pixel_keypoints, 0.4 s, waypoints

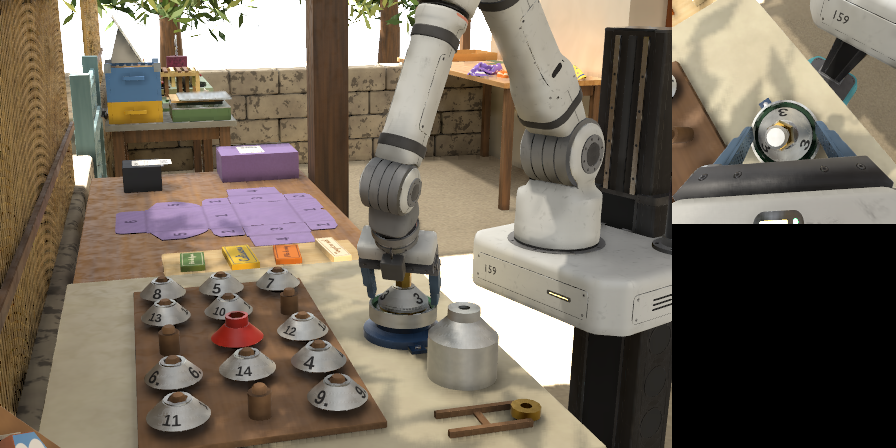R 104 106 1288, 14 71 69, 96 9 -28, 89. Camera 511, -1 -96 -27

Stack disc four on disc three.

R545499475520578478589589475
